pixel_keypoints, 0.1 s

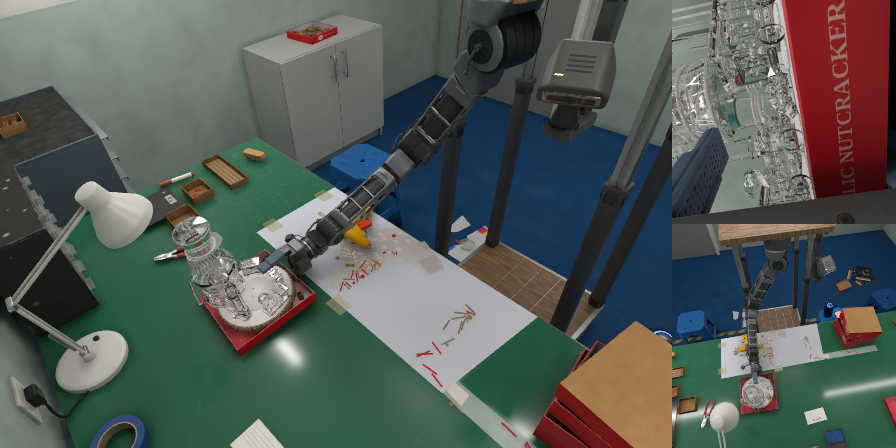R -181 151 1175, -74 59 -33, 20 66 72, 92. Camera 930, -9 -75 -66

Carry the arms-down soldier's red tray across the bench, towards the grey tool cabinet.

R468538498427563501442597508
